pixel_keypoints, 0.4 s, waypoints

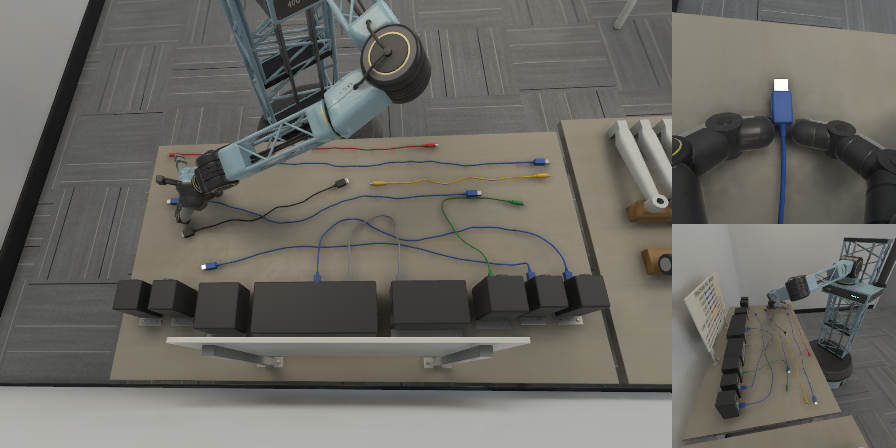R -449 -68 1110, -62 20 76, 4 -96 28, 12, tips 0 -19 157, 30 124 157, 0 16 160, -30 126 156. Base. Camera 976, -7 -38 -92

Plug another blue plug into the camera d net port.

R359447502346469504346459501t500507496i500496504m500485493r500494505 B500500500
